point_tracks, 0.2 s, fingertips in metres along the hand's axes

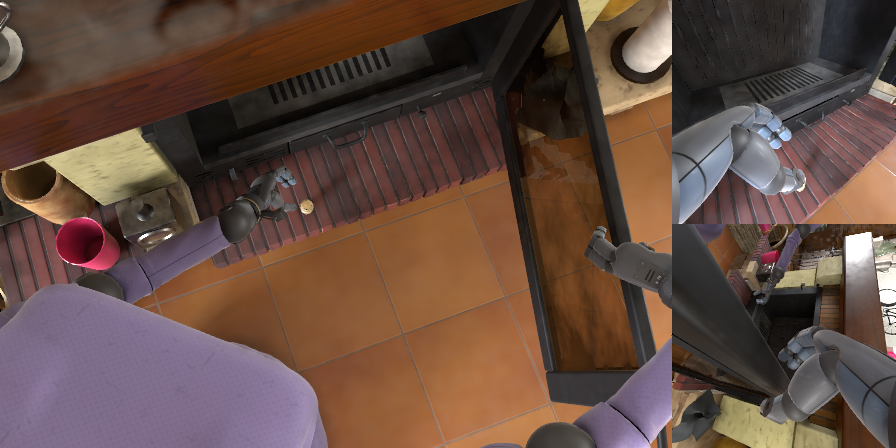R 448 31 1048, 15 -50 85, -97 -23 4, 54, tips 17 5 105, 26 75 106, 7 75 106. L -101 -66 1454, 56 17 81, 14 95 -30, 41, tips 17 -12 105, 26 -69 107, 7 -69 107. Camera 1615, 1 -22 -98
0: (637.7, 287.4, 0.946)
1: (643.3, 248.3, 1.046)
2: (596.5, 237.2, 1.049)
3 thumb: (0.017, 0.005, 0.105)
4 index: (0.026, 0.075, 0.106)
5 middle: (0.007, 0.075, 0.106)
10: (252.0, 180.5, 1.357)
11: (290.2, 206.0, 1.445)
12: (286.9, 179.8, 1.463)
13 thumb: (0.017, -0.012, 0.105)
14 index: (0.026, -0.069, 0.107)
15 middle: (0.007, -0.069, 0.107)

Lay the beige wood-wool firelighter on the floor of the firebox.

0: (643.7, 285.6, 0.926)
1: (648.8, 245.8, 1.026)
2: (601.2, 234.5, 1.029)
4 index: (0.026, 0.076, 0.106)
10: (252.0, 180.5, 1.357)
11: (290.1, 205.9, 1.445)
12: (286.9, 179.8, 1.463)
14 index: (0.026, -0.068, 0.107)
15 middle: (0.007, -0.069, 0.106)
